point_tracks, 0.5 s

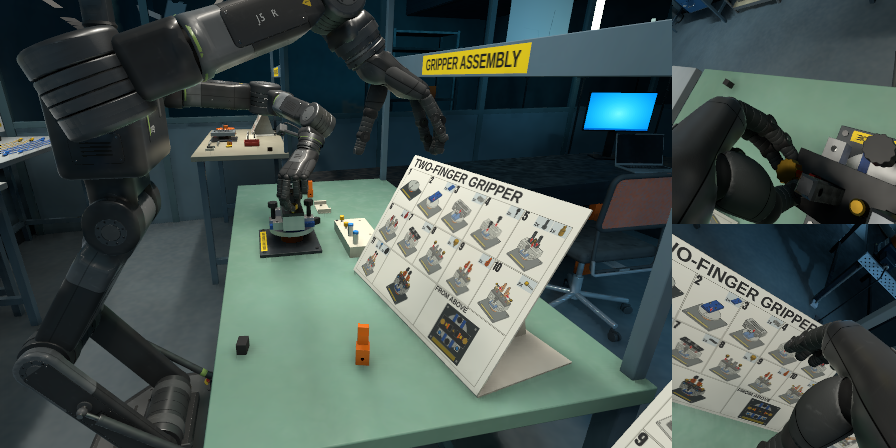R 93 -122 604, 0 94 35, 98 -7 19, 96, tips 15 -12 123, 21 106 124, 4 106 125, -13 107 122, -28 104 102. L -108 -49 974, 0 93 36, 47 -32 82, 16, tips 15 -31 124, 23 -62 124, 6 -62 124, -10 -40 62, -21 -40 56. Base. Camera 429, 0 -94 -35
0: (399.2, 61.8, 0.561)
1: (358.8, 146.4, 0.593)
2: (429.4, 143.8, 0.615)
3: (0.015, -0.012, 0.123)
4: (0.021, 0.106, 0.124)
5: (0.004, 0.106, 0.125)
6: (-0.013, 0.107, 0.122)
7: (-0.028, 0.104, 0.102)
10: (289.8, 155.9, 0.931)
11: (295.8, 201.5, 0.988)
12: (287.8, 205.4, 0.959)
13: (0.015, -0.031, 0.124)
14: (0.023, -0.062, 0.124)
15: (0.006, -0.062, 0.124)
16: (-0.010, -0.040, 0.062)
17: (-0.021, -0.040, 0.056)
base: (0.000, 0.000, 0.000)

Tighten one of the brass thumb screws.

0: (399.3, 61.9, 0.561)
1: (358.9, 146.6, 0.592)
2: (429.6, 144.0, 0.614)
10: (289.6, 155.6, 0.929)
11: (295.2, 202.7, 0.976)
12: (287.6, 203.7, 0.968)
13: (0.019, -0.062, 0.111)
14: (0.021, -0.049, 0.120)
15: (0.005, -0.049, 0.119)
16: (-0.010, -0.041, 0.058)
17: (-0.021, -0.041, 0.053)
